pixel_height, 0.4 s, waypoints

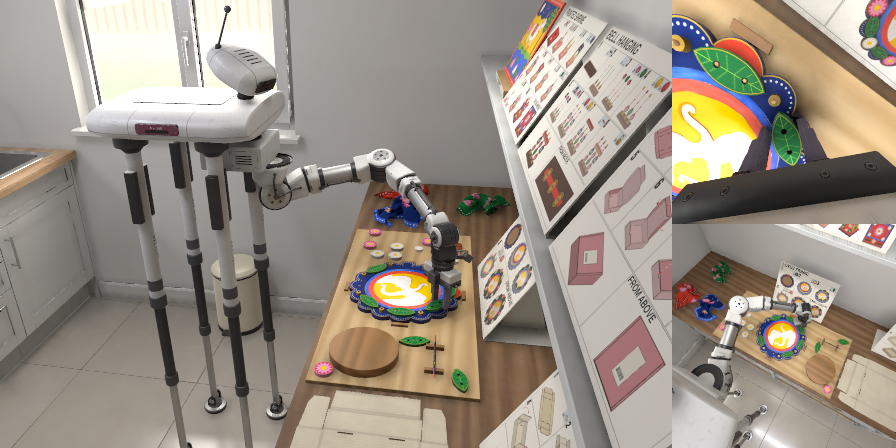R 298 959 1464, 0 100 1, 57 1 -82, 37. Base. Camera 1005, -1 43 90, 100 2 0

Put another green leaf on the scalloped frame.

R439302039501500499494 B500500500
